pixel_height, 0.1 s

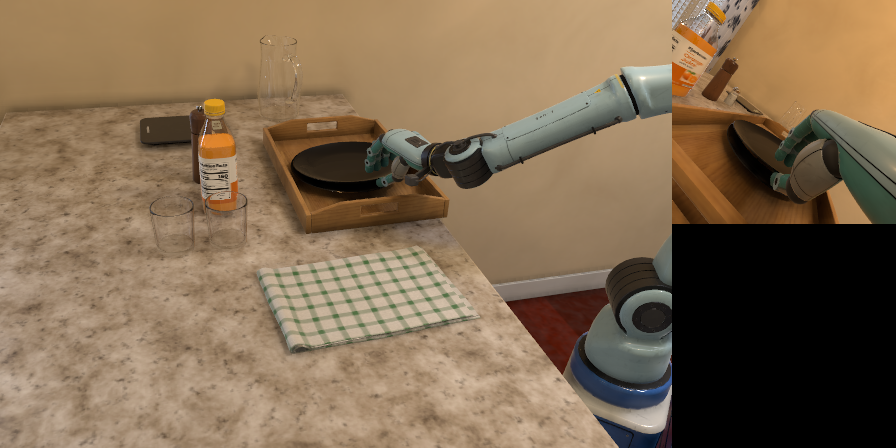R 113 632 1296, -35 81 47, -48 -59 65, 18, tips 18 37 148, 26 72 149, 5 73 149, -15 74 144, -32 76 130. Camera 693, 2 51 86, 100 -4 0

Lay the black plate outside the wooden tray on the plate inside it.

R381176059500500500496t500504499i500500500m500500500r500500500l499500501
